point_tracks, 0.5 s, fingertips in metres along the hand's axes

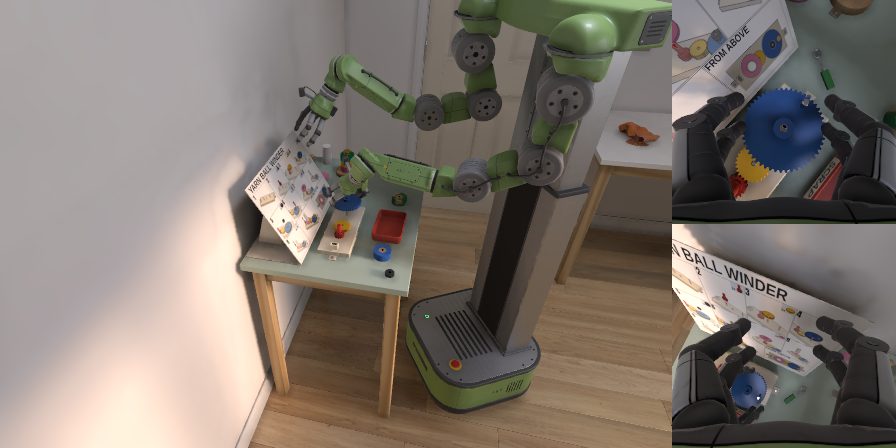R -110 -300 1410, -54 73 42, -18 -58 79, 70, tips 18 -43 147, 18 43 147, -18 43 147, -18 -43 147. L 33 -100 1469, -23 32 92, 91 -27 32, 87, tips 18 51 147, 18 -51 147, -18 -53 146, -18 53 146. Base. Camera 902, -3 -80 -60
0: (321.0, 103.6, 1.360)
1: (304.0, 139.6, 1.374)
2: (300.7, 128.5, 1.445)
3 thumb: (0.018, -0.043, 0.147)
4 index: (0.018, 0.043, 0.147)
5 middle: (-0.018, 0.043, 0.147)
6 ring: (-0.018, -0.043, 0.147)
10: (353.4, 180.4, 1.358)
11: (357.8, 190.7, 1.486)
12: (330.4, 198.3, 1.452)
13 thumb: (0.018, 0.051, 0.147)
14 index: (0.018, -0.051, 0.147)
15 middle: (-0.018, -0.053, 0.146)
16 ring: (-0.018, 0.053, 0.146)
base: (0.000, 0.000, 0.000)

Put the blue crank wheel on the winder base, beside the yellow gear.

0: (321.2, 103.5, 1.360)
1: (304.1, 139.5, 1.374)
2: (300.8, 128.4, 1.446)
4 index: (0.018, 0.043, 0.146)
5 middle: (-0.018, 0.043, 0.146)
6 ring: (-0.018, -0.042, 0.146)
10: (353.7, 190.3, 1.385)
11: (357.9, 199.8, 1.513)
12: (331.1, 207.6, 1.478)
15 middle: (-0.018, -0.017, 0.142)
16 ring: (-0.018, 0.018, 0.142)
